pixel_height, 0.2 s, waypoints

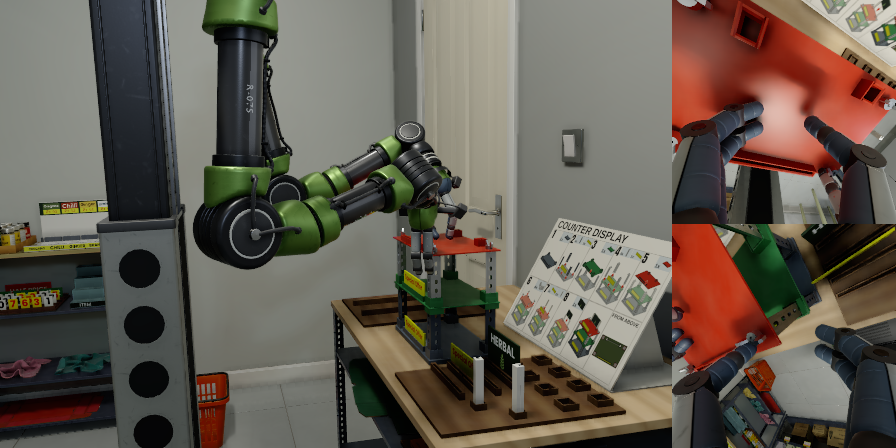R 177 237 1164, 11 90 42, -24 43 -87, 61, tips 0 -38 145, 12 40 146, -12 40 147. L 232 215 1314, 8 99 -13, 51 -16 -85, 42, tips 0 30 145, 12 -29 147, -12 -29 147. Base. Camera 474, 0 14 99, 100 3 0

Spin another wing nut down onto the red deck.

R438255237500500500506t500494501i500500501m500500500 L439238245498500500510t500500500i500492502m500489503 B500500500
